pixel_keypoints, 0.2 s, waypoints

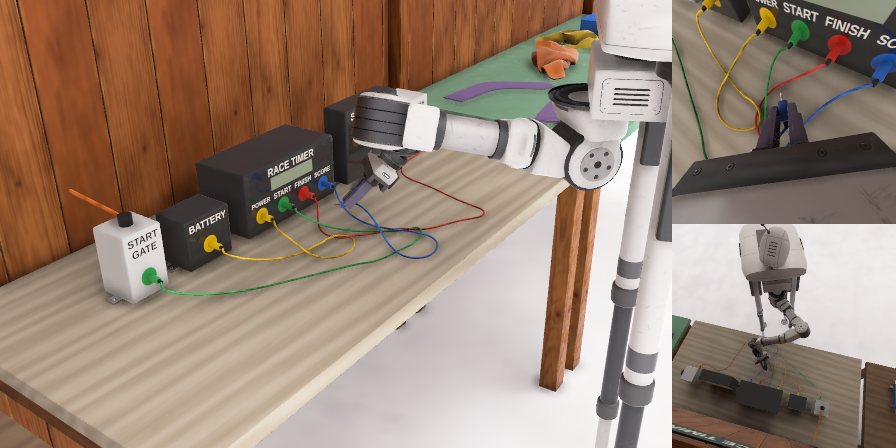R 30 -51 1707, -66 70 28, -9 -44 89, 12. Base. Camera 781, -4 -89 -45

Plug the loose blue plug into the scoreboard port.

R562389526526447535526442529 B500500500
